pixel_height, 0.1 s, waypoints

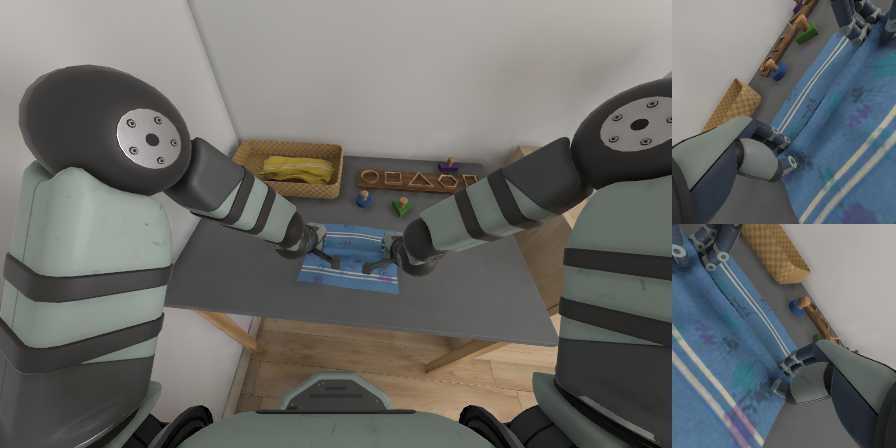R 132 543 318, -1 100 2, 1 -2 100, 4, tips 13 35 103, 18 52 105, 4 51 105, -10 47 102. L -46 543 342, 0 100 1, -24 1 -97, 3, tips 13 -34 103, 18 -49 105, 3 -50 105, -10 -46 102. Base. Head 0 52. Camera 555, 0 79 62, 100 0 0

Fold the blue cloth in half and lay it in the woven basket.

R386257010498500500496t501505498i499492498m500498499r500499500 L318249010499500500497t501494497i499506498m500501500r500500500 B500500500 E503500
